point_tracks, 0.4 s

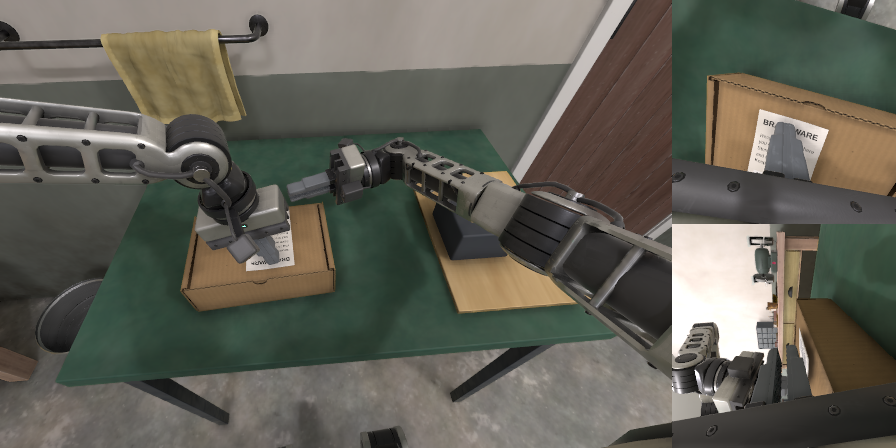R -73 -57 533, -93 31 -19, -3 45 89, 8. L -103 50 478, 21 60 77, -97 25 6, 0. Base. Head -8 50. Camera 483, 0 -64 -76
0: (356.3, 172.2, 0.555)
1: (293.3, 186.5, 0.520)
2: (294.7, 195.0, 0.545)
10: (235.5, 205.3, 0.385)
11: (264.4, 255.8, 0.478)
12: (276.3, 252.7, 0.477)
base: (0.000, 0.000, 0.000)
head: (-0.141, 0.871)

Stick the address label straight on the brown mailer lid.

0: (386.6, 145.4, 0.543)
1: (323.7, 163.7, 0.520)
2: (326.6, 175.1, 0.544)
10: (232.9, 191.3, 0.382)
11: (262.5, 245.1, 0.475)
12: (274.7, 241.9, 0.474)
